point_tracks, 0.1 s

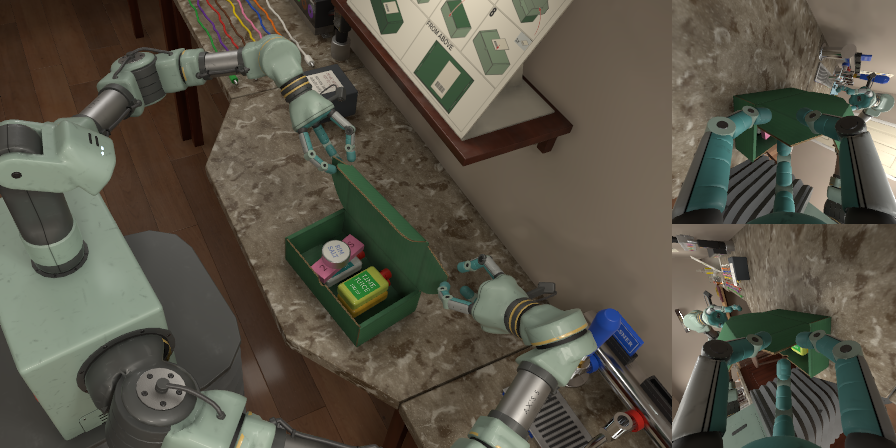R 211 101 1096, -43 -24 87, -29 95 12, 33, tips 0 -25 147, 21 12 146, -22 12 146. L 7 -125 1277, 52 85 11, 78 -41 -48, 33, tips 0 25 146, 21 -13 147, -21 -12 146. Base. Camera 1075, 7 -63 -77
0: (504.8, 307.1, 0.991)
1: (463.5, 267.4, 1.093)
2: (453.6, 296.6, 1.099)
3: (0.000, -0.025, 0.147)
4: (0.021, 0.012, 0.146)
5: (-0.022, 0.012, 0.146)
10: (307.3, 108.2, 1.263)
11: (349.2, 154.2, 1.264)
12: (328.3, 166.5, 1.290)
13: (0.000, 0.025, 0.146)
14: (0.021, -0.013, 0.147)
15: (-0.021, -0.012, 0.146)
base: (0.000, 0.000, 0.000)

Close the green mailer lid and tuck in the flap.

0: (495.4, 297.1, 1.012)
1: (455.1, 261.2, 1.115)
2: (445.9, 290.5, 1.120)
10: (308.6, 110.7, 1.263)
11: (350.7, 156.7, 1.264)
12: (329.6, 168.9, 1.289)
13: (0.000, 0.025, 0.147)
14: (0.022, -0.013, 0.147)
